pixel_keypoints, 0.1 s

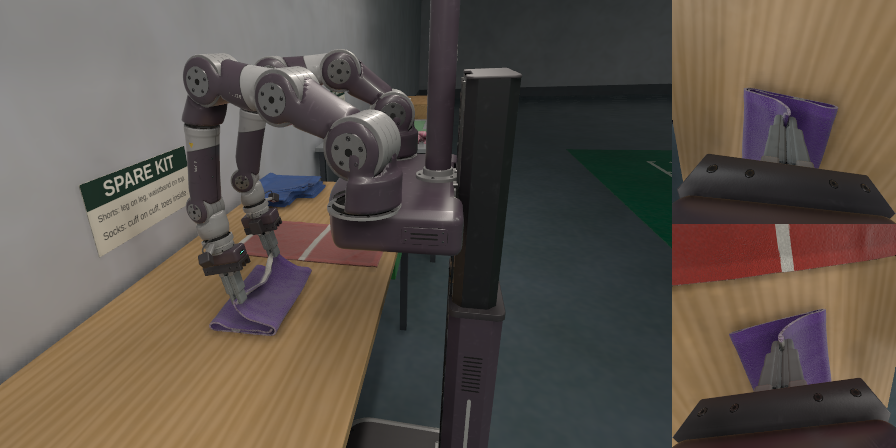R -178 79 1208, 28 89 36, 93 -16 -33, 5. L -226 170 987, 26 93 27, -93 17 31, 5. Base. Camera 1401, -5 -92 -38

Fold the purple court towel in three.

R415491508431547505436545507 L378545513396616507402613509
